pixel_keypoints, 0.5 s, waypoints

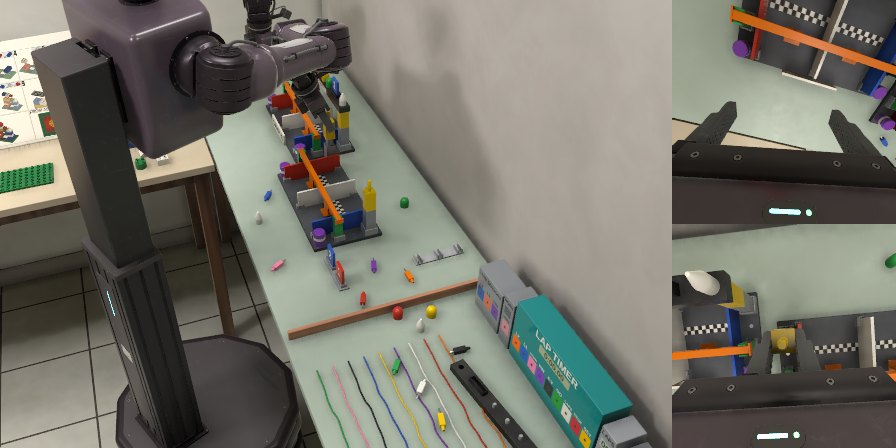R -21 -266 1932, 41 61 68, 32 60 -73, 24. L -206 -444 2080, 3 77 64, 51 54 -67, 110. Base. Camera 1963, -3 -77 -64

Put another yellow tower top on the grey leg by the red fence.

R472309506490354504494363508 L424210500438282500418255500 B500500500
